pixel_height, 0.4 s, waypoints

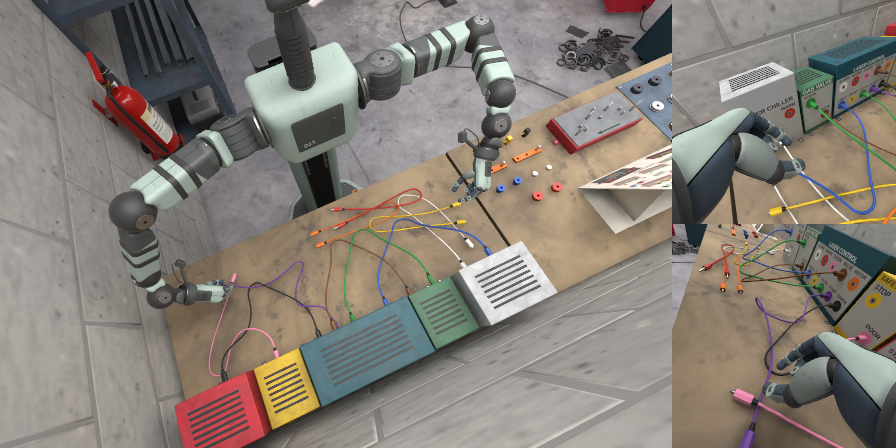R -439 1000 176, 8 89 45, 95 8 -31, 12, tips 13 22 104, 13 57 105, 5 37 62, -8 34 55. L 284 840 393, -55 81 -20, -33 1 94, 12, tips 12 -22 104, 13 -57 105, 6 -36 62, -8 -34 55. Base. Camera 1092, -7 93 35, 100 8 0

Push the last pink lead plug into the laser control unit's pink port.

R223283052510486485499t500500500i500500500m500500500r500500500 L458193252500500500501t500500500i500500500m500500500r500500500 B500500500
